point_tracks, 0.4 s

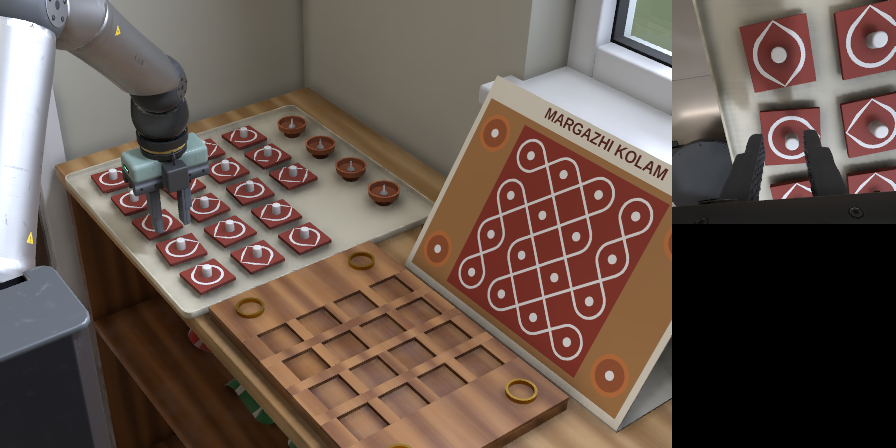R -239 -7 1419, -2 79 61, 85 -30 42, 31. Camera 851, 0 -83 -56
0: (162.8, 148.1, 1.347)
1: (153.6, 223.2, 1.409)
2: (186.1, 212.7, 1.430)

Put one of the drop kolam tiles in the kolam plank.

0: (199.4, 104.6, 1.438)
1: (186.6, 171.0, 1.511)
2: (217.9, 163.4, 1.529)
